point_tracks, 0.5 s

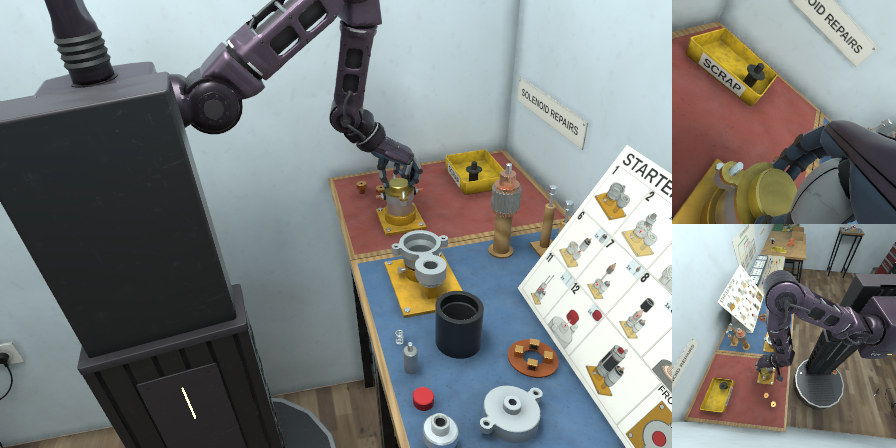R 136 -91 1085, 11 82 56, 99 -11 -3, 38, tips 12 14 105, 20 64 106, 5 65 105, -9 36 47, -18 35 42. Base. Camera 645, -11 -82 -56
0: (395.2, 129.7, 1.018)
1: (384.1, 182.5, 1.086)
2: (410.9, 179.4, 1.084)
3: (0.012, 0.014, 0.105)
4: (0.020, 0.064, 0.106)
5: (0.005, 0.065, 0.105)
6: (-0.009, 0.036, 0.047)
7: (-0.018, 0.035, 0.042)
base: (0.000, 0.000, 0.000)

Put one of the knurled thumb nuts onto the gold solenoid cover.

0: (395.2, 129.6, 1.018)
1: (382.3, 182.6, 1.086)
2: (412.8, 179.0, 1.084)
3: (0.012, 0.009, 0.105)
4: (0.020, 0.068, 0.106)
5: (0.005, 0.068, 0.105)
6: (-0.009, 0.035, 0.050)
7: (-0.018, 0.034, 0.045)
